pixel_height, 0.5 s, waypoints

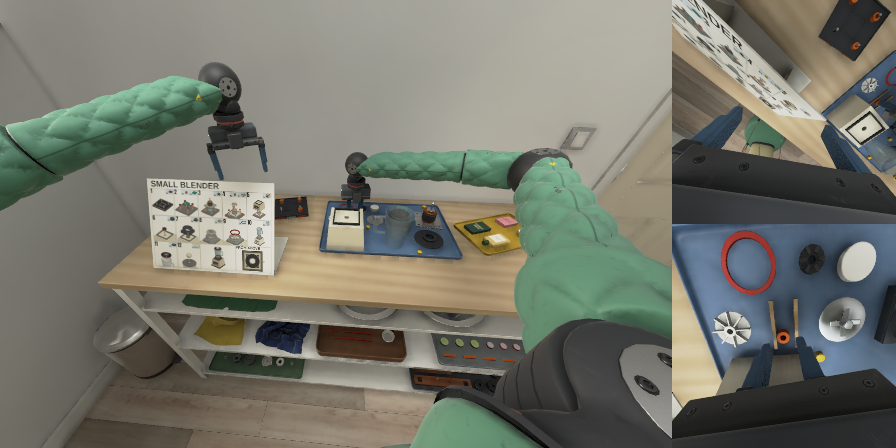R 78 539 773, 0 100 0, 100 0 8, 34. L -264 275 598, 0 100 0, 91 0 42, 110. Base. Camera 596, 0 62 79, 100 0 0

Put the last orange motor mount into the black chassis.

R353217025500500500500 L242170320 B500500500
